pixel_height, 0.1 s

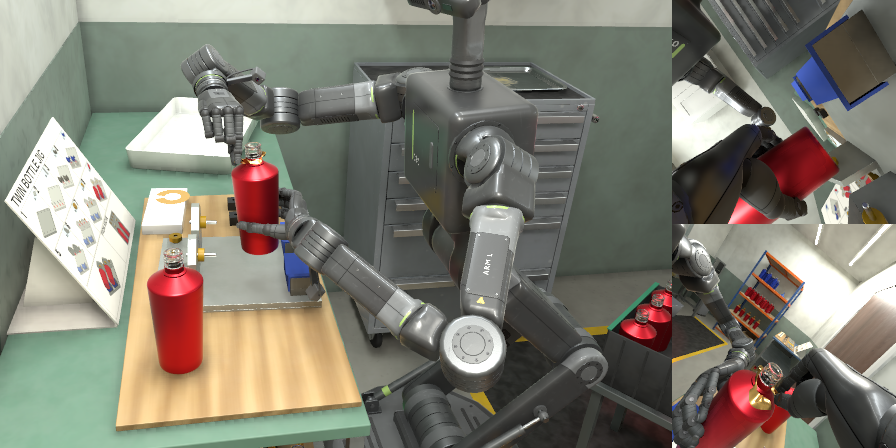R -161 470 1151, 18 87 -47, 31 -50 -81, 0, tips 14 41 125, 16 53 126, 6 44 68, -10 41 61, -21 40 55. L -123 594 1163, -89 10 45, -45 -2 -89, 70, tips 17 0 125, 21 -84 126, 4 -85 126, -12 -86 122, -26 -88 109. Base. Camera 762, 2 46 89, 100 -5 0

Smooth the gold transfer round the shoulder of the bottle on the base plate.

R234156292500498500500t501506498i501495498m500500500r500500500l500500500 L257214168500504500485t496445489i499530494m500517497r501509500l500502500 B500500500
